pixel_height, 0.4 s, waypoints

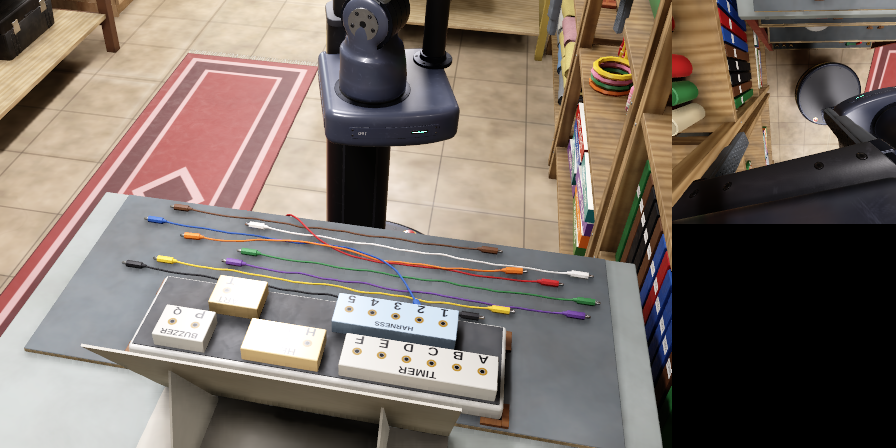R 444 570 1232, 0 100 0, -100 0 -8, 110. Base. Camera 1022, 0 64 77, 100 -1 0

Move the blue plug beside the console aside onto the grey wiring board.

R584025452500500500500 B512509465
